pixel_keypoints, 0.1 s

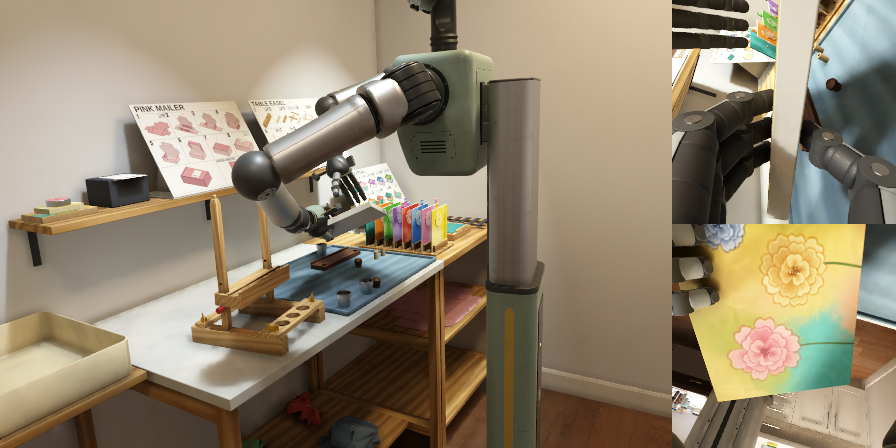R 40 -73 1693, 31 94 -17, 36 5 93, 126, tips 0 -101 126, 23 101 130, 0 101 130, -23 101 130. L -22 -2 1638, 37 5 93, 35 92 -18, 12, tips 0 18 144, 23 -12 146, 0 -12 147, -23 -12 147. Base. Camera 560, -6 -98 -21

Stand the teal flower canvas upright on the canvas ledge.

R509407517509460529526460520t500500500i500500500m500500500r500500500 L476494498493502498491492497t500481491i500512495m500511496r500511496 B500500500
